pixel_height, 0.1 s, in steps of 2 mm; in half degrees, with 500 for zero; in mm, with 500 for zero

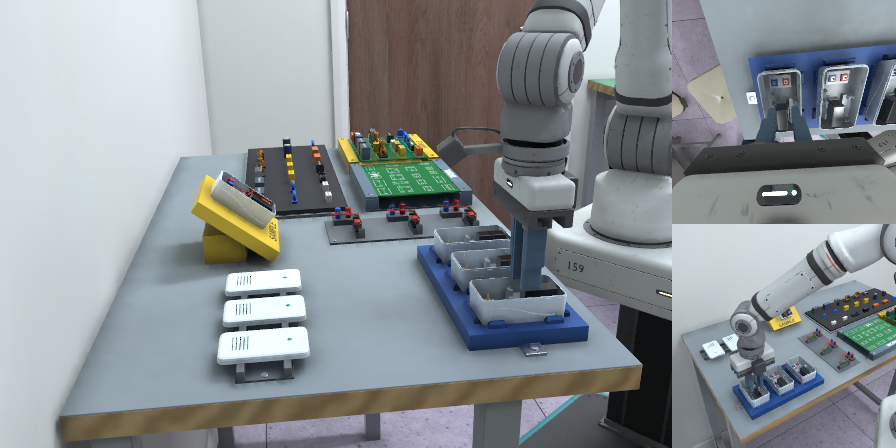R 200 315 683, 0 100 0, -11 0 99, 21. Camera 1200, -1 34 94, 100 3 0

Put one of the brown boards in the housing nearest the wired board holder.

R518248450500488500500
